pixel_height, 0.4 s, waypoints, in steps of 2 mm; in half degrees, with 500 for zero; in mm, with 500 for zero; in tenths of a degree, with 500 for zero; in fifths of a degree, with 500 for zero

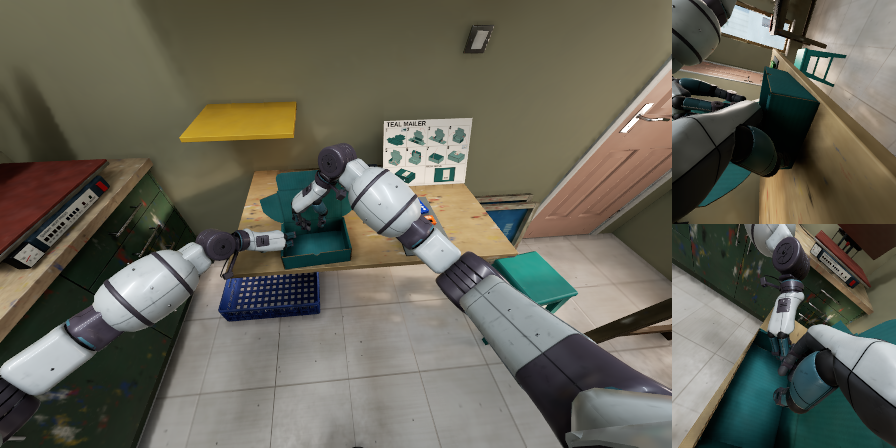R -76 559 523, 15 99 5, -99 15 -4, 23, tips 21 37 153, 30 80 155, 6 80 155. L -207 656 530, 5 72 69, -99 12 -5, 3, tips 22 -58 151, 30 -82 153, 6 -82 154. Base. Head -4 47. Camera 1489, 0 73 68, 100 0 0

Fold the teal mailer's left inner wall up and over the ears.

R294216465500501498501t500499500i500500500m500500500 L280234416500504500497t503475487i500515495m500513495 B500500500
